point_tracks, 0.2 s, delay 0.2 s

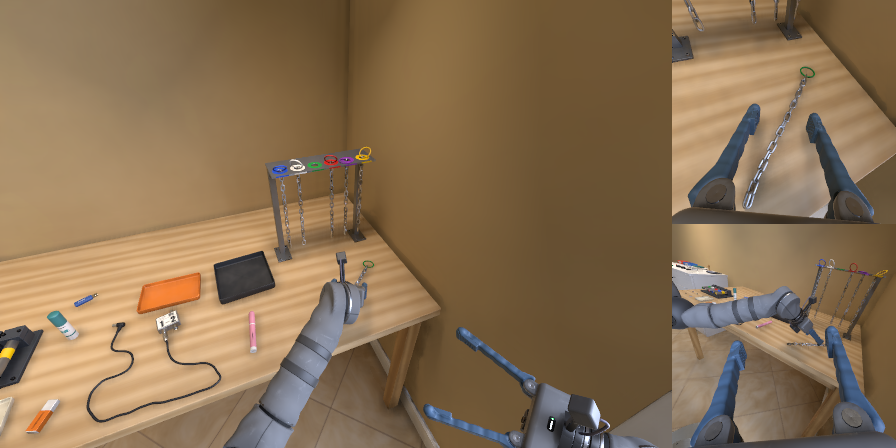R 189 249 480, -78 -26 57, 56 -71 43, 124. L 38 186 843, 13 8 99, 99 10 -14, 74. Camera 702, 0 -81 -59
0: (530.3, 416.7, 0.412)
1: (429.5, 412.9, 0.450)
2: (462.7, 332.9, 0.511)
10: (343.9, 292.3, 0.725)
11: (363.7, 287.9, 0.837)
12: (332.1, 283.7, 0.850)

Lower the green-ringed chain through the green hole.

0: (530.4, 416.5, 0.412)
1: (429.6, 412.9, 0.450)
2: (462.7, 332.8, 0.511)
10: (358.1, 266.0, 0.791)
11: (375.6, 265.3, 0.902)
12: (346.2, 261.3, 0.917)
